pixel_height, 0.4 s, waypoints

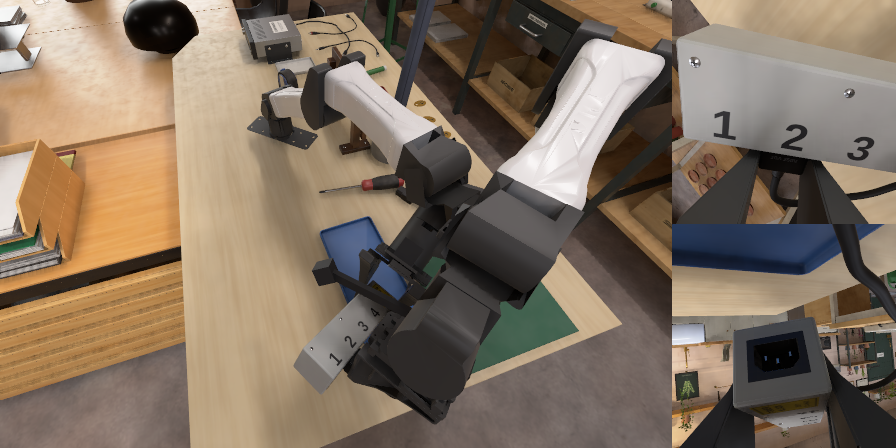R 53 469 167, -60 46 -66, 77 10 -63, 50. L 29 429 74, -29 89 -34, 56 45 70, 29. Camera 553, -1 82 57, 100 1 0

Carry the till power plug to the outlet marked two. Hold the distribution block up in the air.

R370305082500500500490 L359364127500500501521
